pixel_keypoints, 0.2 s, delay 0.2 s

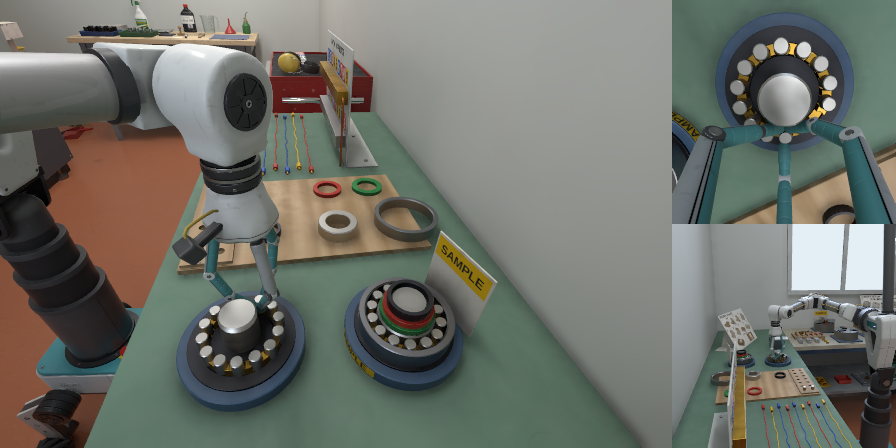R -115 116 453, -3 80 60, -64 -48 60, 10, tips 0 -6 199, 6 3 199, -17 11 199. Base. Camera 1270, 3 -80 -60

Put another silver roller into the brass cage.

R410523501428630492414603508t500495500i506504500m493504500
